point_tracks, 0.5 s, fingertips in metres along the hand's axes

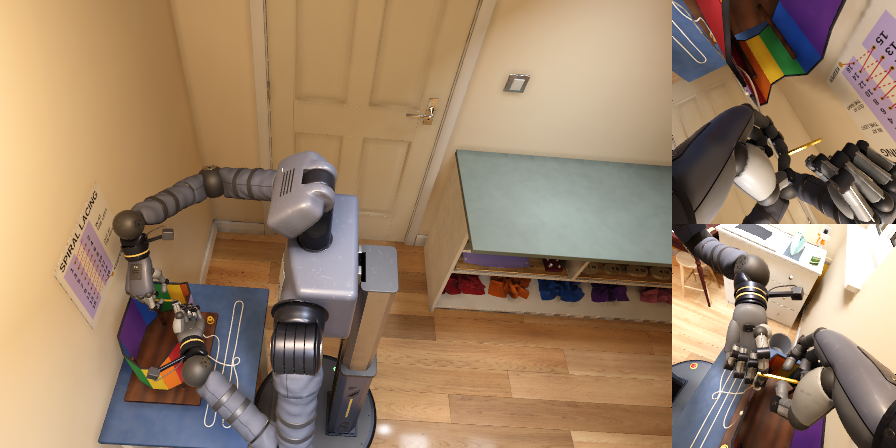R -454 194 1299, 25 55 80, -8 83 -55, 5, tips 18 32 106, 18 62 108, 6 43 74, -10 41 64, -22 40 58. L -430 197 1314, -30 -94 13, 20 -20 -96, 0, tips 17 -37 106, 19 -52 107, 7 -43 69, -10 -41 61, -21 -40 55. Base. Camera 1600, 7 -61 -79
0: (137.3, 275.5, 1.203)
1: (164.5, 292.2, 1.306)
2: (161.8, 301.0, 1.292)
3 thumb: (0.018, 0.032, 0.106)
4 index: (0.018, 0.062, 0.108)
5 middle: (0.006, 0.043, 0.074)
6 ring: (-0.010, 0.041, 0.064)
7 little: (-0.022, 0.040, 0.058)
10: (185.8, 340.5, 1.298)
11: (173.6, 296.6, 1.304)
12: (174.5, 297.0, 1.323)
13 thumb: (0.017, -0.037, 0.106)
14 index: (0.019, -0.052, 0.107)
15 middle: (0.007, -0.043, 0.069)
16 ring: (-0.010, -0.041, 0.061)
17 little: (-0.021, -0.040, 0.055)
base: (0.000, 0.000, 0.000)

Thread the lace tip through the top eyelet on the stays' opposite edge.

0: (139.4, 242.9, 1.258)
1: (171.9, 271.9, 1.323)
2: (167.5, 278.5, 1.304)
6 ring: (-0.010, 0.040, 0.066)
7 little: (-0.021, 0.039, 0.059)
10: (171.3, 350.0, 1.285)
11: (172.0, 303.4, 1.305)
12: (170.9, 304.1, 1.322)
13 thumb: (0.017, -0.038, 0.105)
14 index: (0.019, -0.050, 0.106)
16 ring: (-0.010, -0.041, 0.060)
